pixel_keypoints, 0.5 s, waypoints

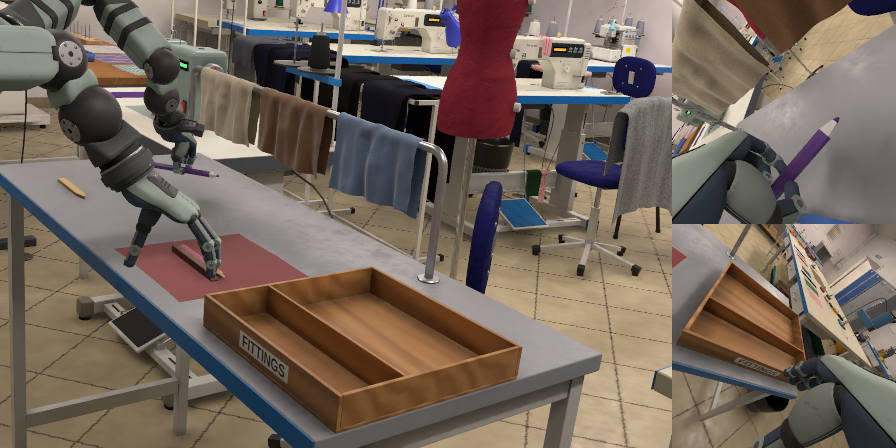R -203 47 1065, -10 95 30, 99 8 8, 81, tips 13 -10 103, 18 89 104, 3 90 105, -11 90 102. L -326 -107 1854, -10 95 30, -25 27 -93, 4, tips 15 -27 90, 15 -49 91, 5 -38 54, -9 -36 48. Base. Camera 1354, 9 -95 -30

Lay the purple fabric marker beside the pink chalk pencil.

R339416499294552499376561499 L369375399361466403368464399t500496499i500503500m500500500r500500500 B500500500
